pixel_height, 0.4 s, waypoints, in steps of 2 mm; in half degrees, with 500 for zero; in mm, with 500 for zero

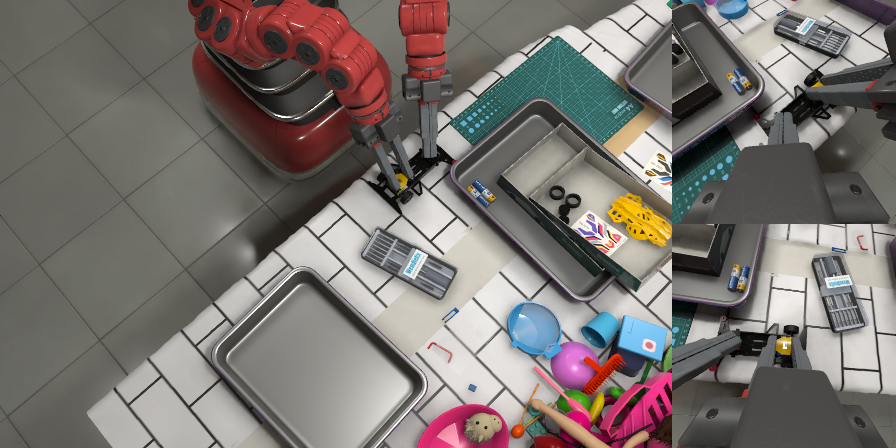R 97 1075 519, 39 81 -44, -73 -3 -69, 21. L 151 1079 574, 8 73 -67, -99 0 -12, 0. Camera 1861, -1 93 37, 100 2 0

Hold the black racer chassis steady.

R399178388501500501494 L428151388501500500505
